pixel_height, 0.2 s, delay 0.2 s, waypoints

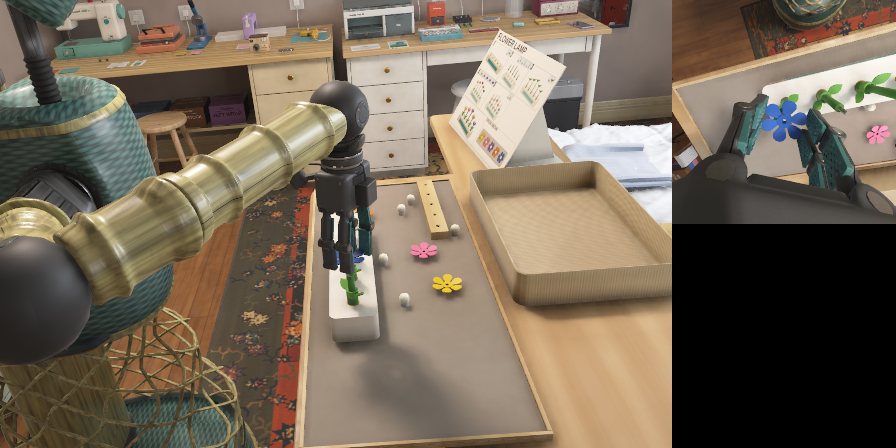R -27 513 825, -2 100 -3, 50 4 87, 50. Base. Camera 673, -4 49 87, 100 9 0

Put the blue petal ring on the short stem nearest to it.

R348257147499500501490 B500500500
